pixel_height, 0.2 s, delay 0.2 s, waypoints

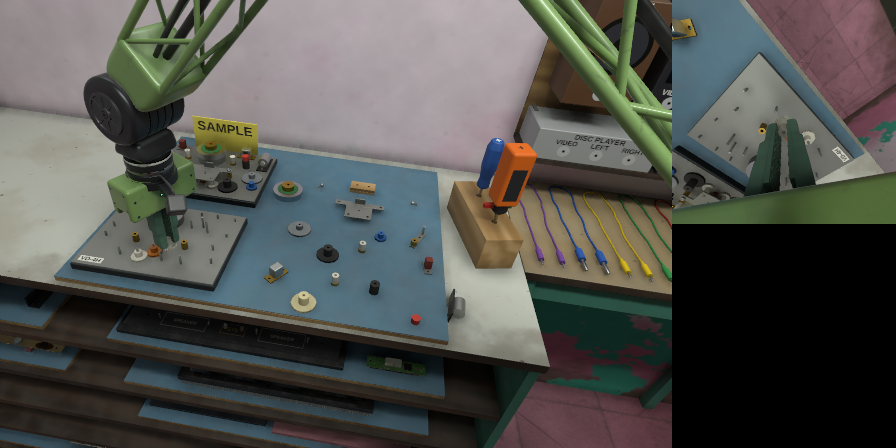R -235 488 536, 1 100 0, -59 1 -81, 10. Base. Camera 556, 5 62 78, 100 -8 0

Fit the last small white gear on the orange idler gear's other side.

R158247055500503501490 B500500500
